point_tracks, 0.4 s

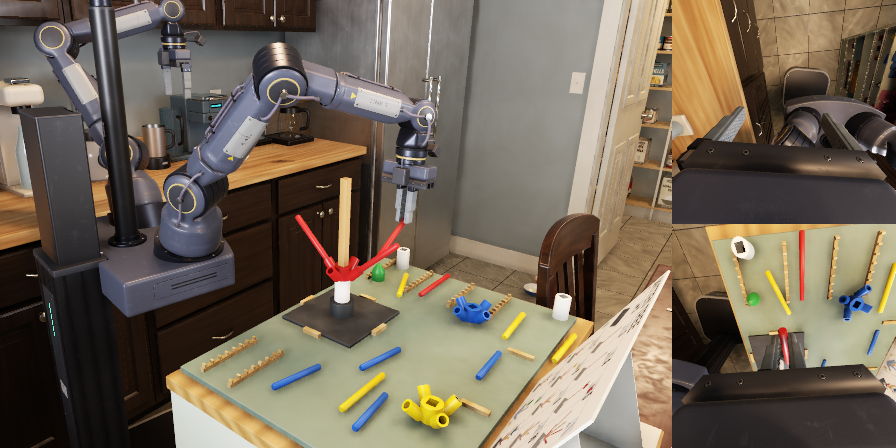R 151 -16 1200, -8 96 27, 78 22 -58, 10. L -461 -382 1569, -2 94 33, 66 26 -70, 110. Base. Camera 580, 2 -94 -33
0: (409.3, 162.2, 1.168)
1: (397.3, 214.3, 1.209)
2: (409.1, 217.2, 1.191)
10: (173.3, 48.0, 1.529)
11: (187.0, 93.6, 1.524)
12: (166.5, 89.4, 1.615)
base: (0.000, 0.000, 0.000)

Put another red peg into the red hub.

0: (389.5, 149.9, 1.124)
1: (386.4, 201.7, 1.182)
2: (394.2, 203.6, 1.171)
10: (172.9, 48.0, 1.529)
11: (186.7, 93.5, 1.524)
12: (166.2, 89.4, 1.615)
